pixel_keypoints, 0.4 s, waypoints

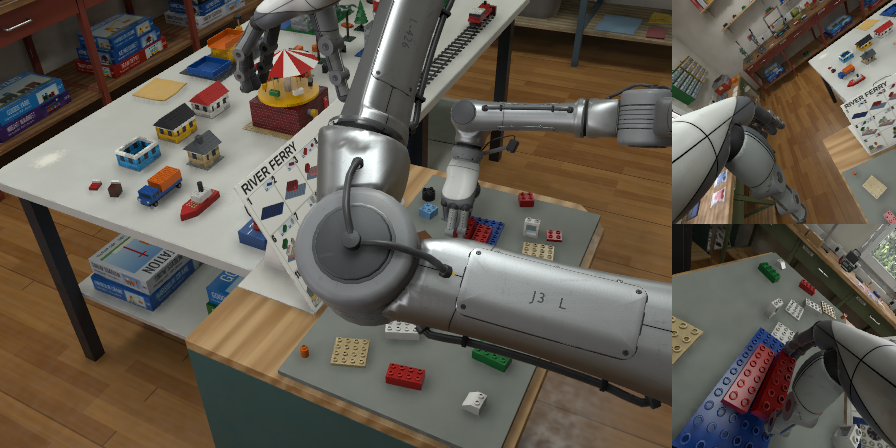R 272 10 1457, 8 77 63, -42 60 -68, 90, tips 10 -1 134, 26 106 136, 7 106 136, -11 47 60. L -42 -173 829, 6 80 60, 90 21 -37, 104, tips 9 10 133, 25 -112 135, 6 -113 135, -11 -113 131. Base. Camera 957, -6 -80 -60

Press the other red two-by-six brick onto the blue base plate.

R628440502632488498619528505t500522501i498490502m500489500r500500500 L455144501510298501421278501 B500500500
